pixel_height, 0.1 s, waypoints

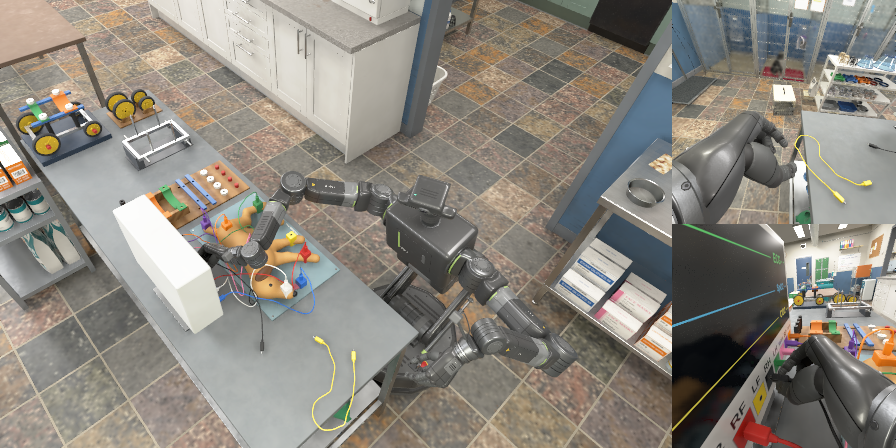R -411 1308 900, -68 66 -31, -60 -26 76, 0, tips 11 37 124, 16 58 126, 7 45 63, -10 43 55, -22 42 50. L 260 1192 509, -60 74 30, 45 1 89, 15, tips 15 -26 124, 15 -68 126, 6 -43 74, -10 -40 66, -21 -39 59. Base. Camera 1446, 3 76 65, 100 -5 0

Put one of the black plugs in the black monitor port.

R195268136500497500500t507528488i506470486m500500500r500500501l500500500 L411367254500500500501t500500500i500501500m500500499r500501499l501500499 B500500500
